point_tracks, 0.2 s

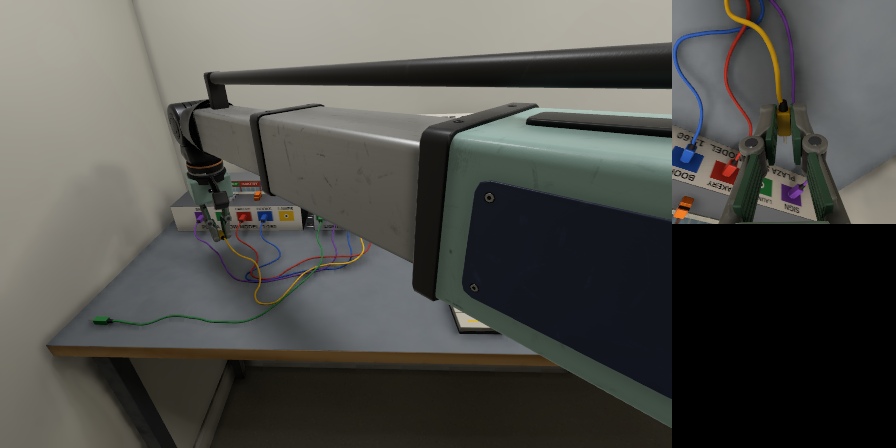R -244 16 667, -1 84 55, -84 29 -46, 11. Base. Camera 421, -3 -87 -49
0: (207.7, 178.8, 0.601)
1: (226.7, 228.5, 0.674)
2: (212.0, 232.9, 0.659)
base: (0.000, 0.000, 0.000)

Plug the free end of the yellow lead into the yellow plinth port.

0: (229.4, 173.0, 0.625)
1: (244.7, 222.4, 0.694)
2: (235.3, 224.3, 0.688)
